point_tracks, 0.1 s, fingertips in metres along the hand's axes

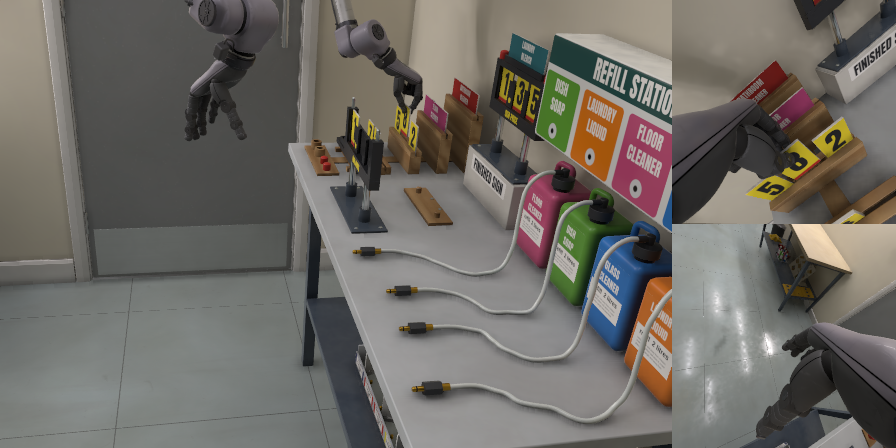R -221 -167 1260, 9 96 28, -85 -7 52, 96, tips 15 -12 123, 26 105 124, 5 106 125, -16 106 122, -40 102 103. L 196 -316 1871, 2 89 46, -99 7 -8, 0, tips 15 -40 124, 21 -54 125, 5 -52 125, -11 -40 61, -27 -38 56. Base. Camera 1453, 6 -89 -45
0: (205.4, 66.1, 1.227)
1: (239.6, 132.4, 1.230)
2: (191.5, 132.6, 1.290)
3 thumb: (0.015, -0.012, 0.123)
4 index: (0.026, 0.105, 0.124)
5 middle: (0.005, 0.106, 0.125)
6 ring: (-0.016, 0.106, 0.122)
7 little: (-0.040, 0.102, 0.103)
10: (407.7, 63.9, 1.816)
11: (402.9, 107.7, 1.870)
12: (410.1, 107.4, 1.871)
13 thumb: (0.015, -0.040, 0.124)
14 index: (0.021, -0.054, 0.125)
15 middle: (0.005, -0.052, 0.125)
16 ring: (-0.011, -0.040, 0.061)
17 little: (-0.027, -0.038, 0.056)
base: (0.000, 0.000, 0.000)

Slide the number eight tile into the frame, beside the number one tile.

0: (205.3, 66.1, 1.226)
1: (239.5, 132.4, 1.230)
2: (191.4, 132.6, 1.290)
10: (400.7, 54.2, 1.791)
11: (396.0, 99.0, 1.845)
12: (403.3, 98.6, 1.846)
13 thumb: (0.017, -0.058, 0.116)
14 index: (0.020, -0.043, 0.121)
15 middle: (0.005, -0.043, 0.120)
16 ring: (-0.011, -0.040, 0.060)
17 little: (-0.027, -0.038, 0.054)
